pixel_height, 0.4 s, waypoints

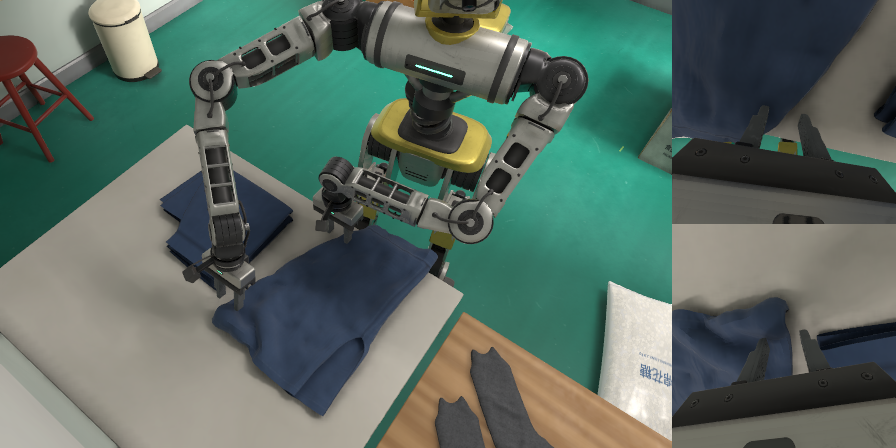R -217 1016 495, -10 97 -23, -80 6 60, 43. L 26 1017 674, 5 100 -4, -80 6 60, 42. Base. Camera 1052, 2 82 57, 100 -2 0

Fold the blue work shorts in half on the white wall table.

R231301019503500496500 L338236018499500499500 B500500500
